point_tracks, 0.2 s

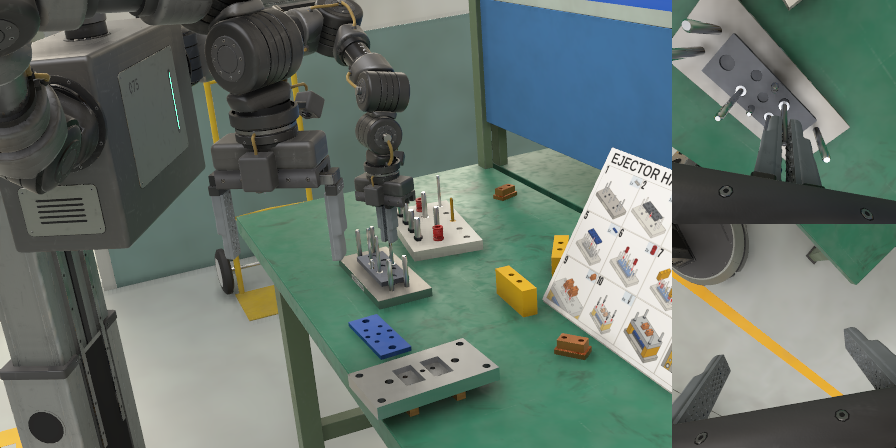R -55 24 928, 12 93 36, 95 0 -31, 110. L 104 22 1716, 12 93 36, 78 14 -61, 6. Base. Camera 1568, -11 -93 -36
0: (266.6, 136.7, 0.885)
1: (227.2, 244.9, 0.948)
2: (341.4, 246.0, 0.908)
10: (382.2, 176.4, 1.674)
11: (393.6, 235.2, 1.709)
12: (382.8, 233.3, 1.724)
base: (0.000, 0.000, 0.000)

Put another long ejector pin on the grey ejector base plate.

0: (266.9, 136.5, 0.885)
1: (227.4, 244.7, 0.949)
2: (341.6, 245.8, 0.908)
10: (382.7, 180.4, 1.676)
11: (392.8, 238.8, 1.713)
12: (384.5, 237.3, 1.725)
